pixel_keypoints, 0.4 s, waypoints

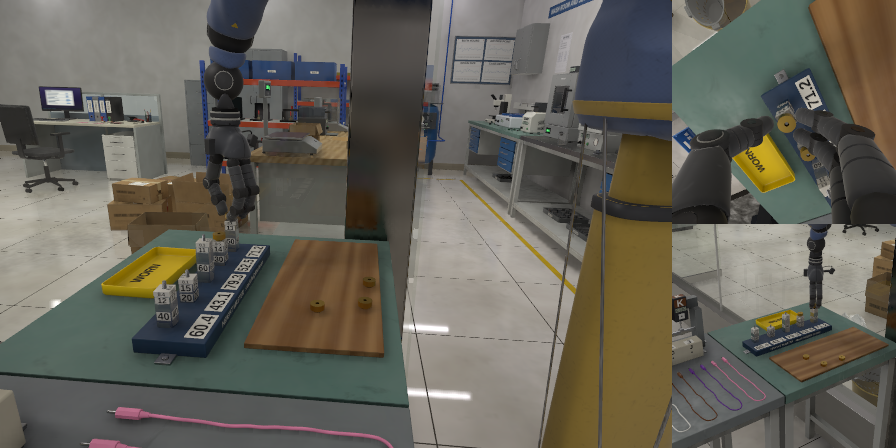R -233 -34 904, -3 95 30, 80 21 -57, 27, tips 0 -25 176, 15 24 178, -15 24 178. Base. Camera 373, 3 -95 -31

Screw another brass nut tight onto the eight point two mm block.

R390394496380476479405476516t500500500m500499500 B500500500
